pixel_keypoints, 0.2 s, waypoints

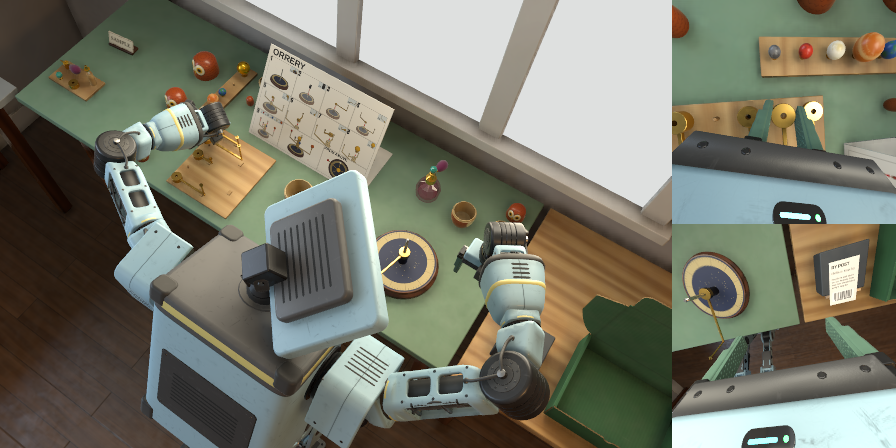R 333 131 1450, -3 48 88, 82 51 -25, 110. L -397 -268 1931, -30 11 95, 77 -56 31, 31. Base. Camera 1635, 2 -47 -88

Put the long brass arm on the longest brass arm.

R655550499618561500668606500 L374349494373362492367368497 B500500500
